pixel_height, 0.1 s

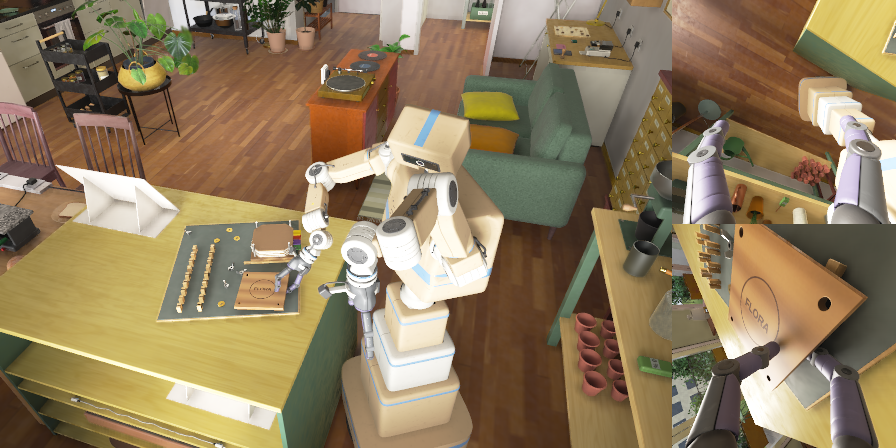R -216 1203 1123, -64 70 -33, 62 71 32, 18, tips 0 -13 145, 0 21 146. L 41 798 637, 0 100 0, -22 0 98, 126, tips 0 75 146, 0 -74 147. Base. Camera 1241, -1 63 78, 100 1 0

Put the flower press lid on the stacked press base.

R278287045495501500485t500504498i500492497 L359324442500500500500 B500500500
